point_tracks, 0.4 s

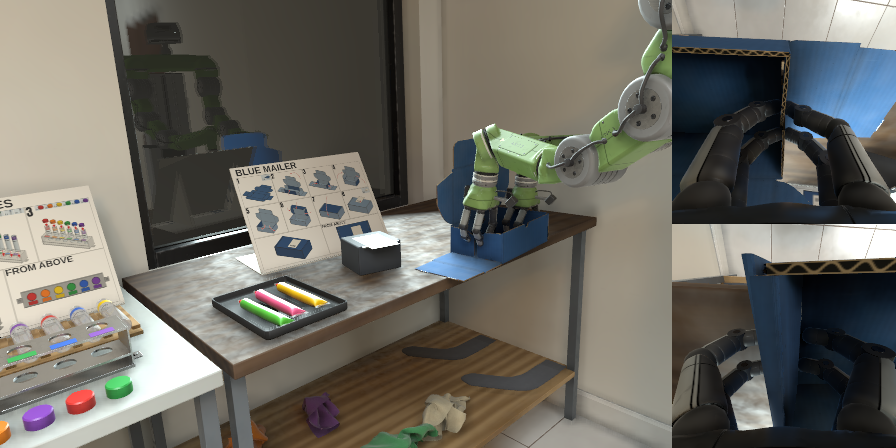R 541 33 1472, 1 96 29, -73 21 -65, 32, tips 19 -21 131, 18 26 131, -18 23 131, -18 -21 130. L 363 40 1301, -4 94 35, -72 22 -66, 0, tips 17 5 145, 18 -9 144, -18 -7 144, -18 7 144. Base. Camera 426, -7 -97 -24
0: (523.4, 194.6, 1.437)
1: (523.7, 232.5, 1.489)
2: (515.0, 236.4, 1.455)
3: (0.019, -0.021, 0.131)
4: (0.018, 0.026, 0.131)
5: (-0.018, 0.023, 0.131)
6: (-0.018, -0.021, 0.130)
10: (481.5, 194.3, 1.259)
11: (472.8, 239.4, 1.294)
12: (477.0, 237.6, 1.308)
13: (0.017, 0.005, 0.145)
14: (0.018, -0.009, 0.144)
15: (-0.018, -0.007, 0.144)
16: (-0.018, 0.007, 0.144)
base: (0.000, 0.000, 0.000)

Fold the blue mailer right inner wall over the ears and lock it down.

0: (522.6, 192.5, 1.434)
1: (522.6, 230.7, 1.485)
2: (514.7, 234.2, 1.454)
4: (0.018, 0.022, 0.131)
5: (-0.018, 0.020, 0.131)
10: (481.5, 197.8, 1.260)
11: (472.9, 242.9, 1.295)
12: (477.0, 241.0, 1.308)
13: (0.017, -0.006, 0.138)
14: (0.018, 0.007, 0.137)
15: (-0.018, 0.009, 0.136)
16: (-0.018, -0.009, 0.136)
